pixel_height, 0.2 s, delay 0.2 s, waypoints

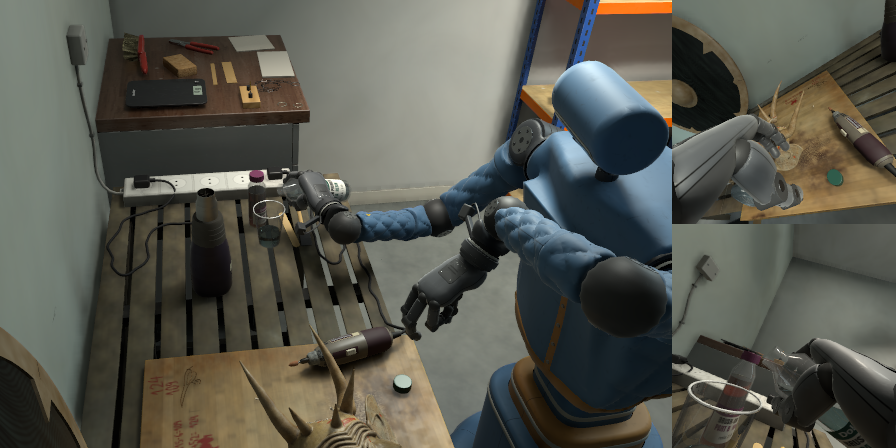R -64 882 1365, -53 58 62, -11 -77 63, 8, tips 17 29 121, 25 60 121, 6 48 122, -13 57 119. L 202 788 833, 0 100 0, 88 0 48, 52, tips 17 -12 124, 27 -81 125, 6 -81 125, -13 -40 66. Camera 961, 3 58 81, 100 -5 0

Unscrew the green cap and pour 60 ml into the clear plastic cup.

R289189083499500502492t504532488i499488496m500493497r500500500 L429321173t500500500i500500500m500500500r500500499
